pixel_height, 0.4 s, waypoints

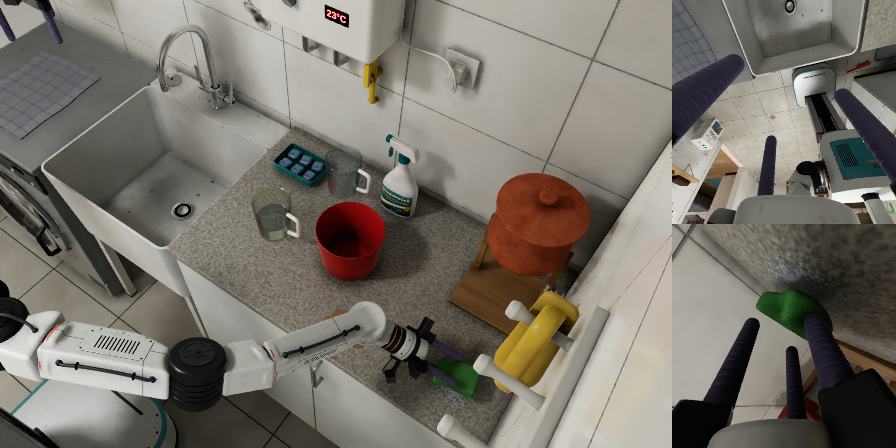R 272 1282 505, 83 50 -24, -46 86 20, 57. L -705 841 1179, 0 100 0, 82 0 -58, 116. Camera 1344, 0 81 59, 100 0 0

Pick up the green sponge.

R427356070500483499499 L039028503500500500500
